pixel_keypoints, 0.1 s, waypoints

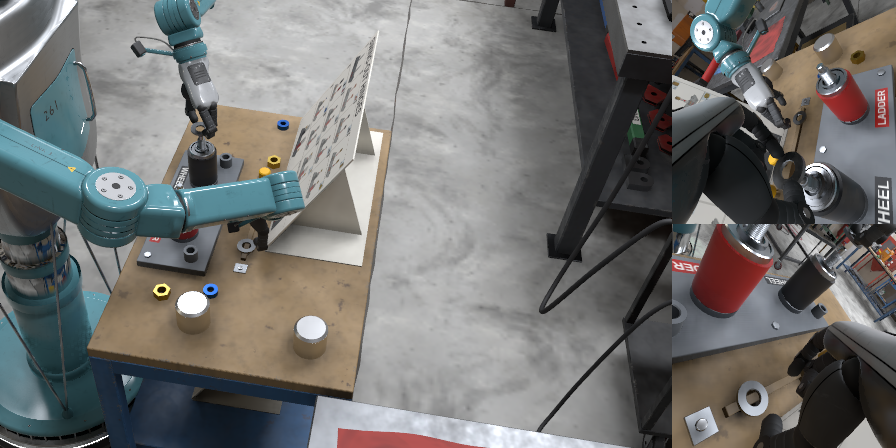R -159 19 1497, -8 70 71, -37 -68 63, 29, tips 16 16 107, 16 77 108, 6 44 74. L -262 -183 1530, -7 71 70, -56 -61 56, 18, tips 18 -24 107, 17 -69 108, 6 -45 63. Base. Camera 1123, 8 -70 -71

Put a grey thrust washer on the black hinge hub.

R417445500421529498413499501t499500501i500501500m500500499 L362282500363354497368363503t500498499i500504498m500500500 B500500500
